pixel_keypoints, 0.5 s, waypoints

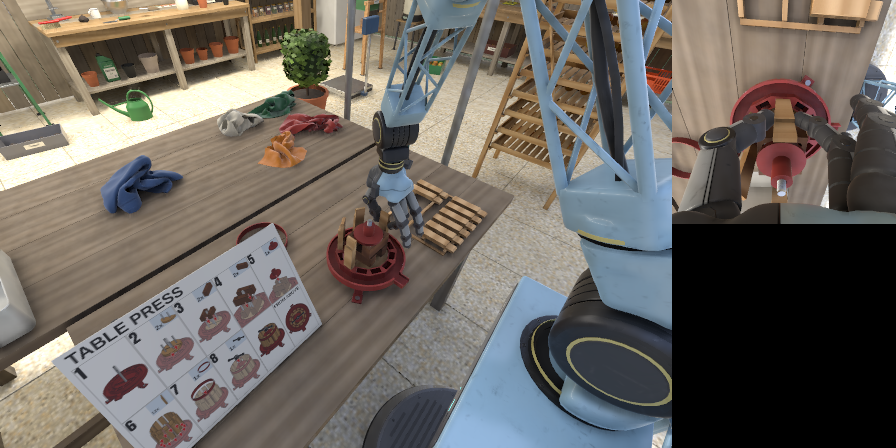R 138 -13 872, 3 71 70, 73 46 -50, 23, tips 0 -24 176, 30 95 176, 0 22 178, -30 94 176. Camera 744, 2 -72 -70

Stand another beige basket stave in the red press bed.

R552436491540481495556494489t500493500i500510495m500505500r500510495
